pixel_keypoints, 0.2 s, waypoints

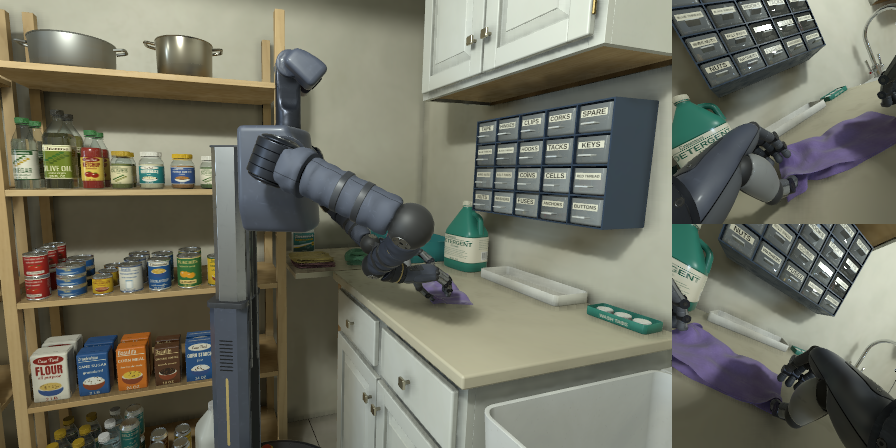R 300 203 1131, 55 77 32, 83 -55 -11, 27, tips 15 26 125, 21 68 125, 4 68 125, -12 68 122, -27 70 110. L 311 176 1333, 53 83 -16, -83 55 12, 27, tips 15 -26 124, 21 -68 126, 4 -68 126, -13 -68 122, -27 -70 109. Base. Camera 1286, 1 -99 -13

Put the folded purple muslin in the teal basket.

R578555498t500500500i500500500m500500500r500500500l500500500 L566530502t500501500i500500500m500500500r500500500l500500500 B500500500
